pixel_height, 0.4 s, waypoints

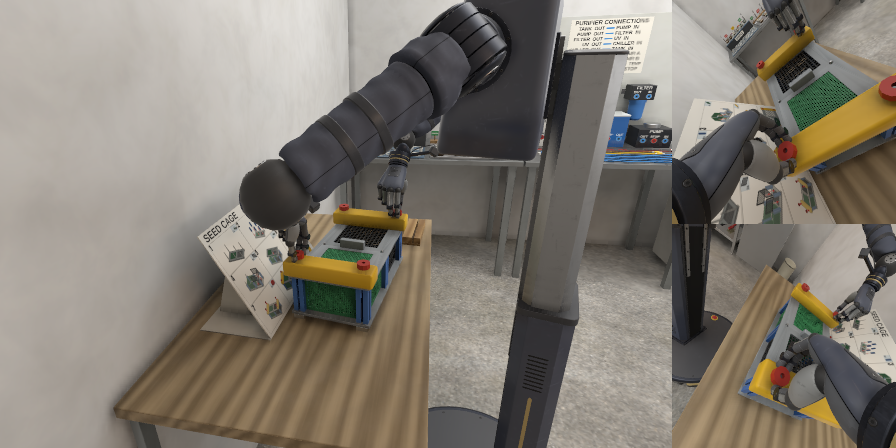R 168 466 1162, 0 100 0, -41 0 -91, 26, tips 15 24 124, 24 65 125, 6 65 125, -10 40 66, -21 39 60. L -112 467 904, 0 100 0, -32 0 -95, 22, tips 15 -29 124, 24 -66 125, 6 -66 125, -10 -40 63, -21 -39 57. Base. Camera 647, -1 40 92, 100 3 0

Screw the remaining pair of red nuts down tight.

R396210180501543499481t505539484i497481493m499479490r500500495l502500495 L296253179500542500483t504463483i498519493m499519491r500500495l501499497 B500500500
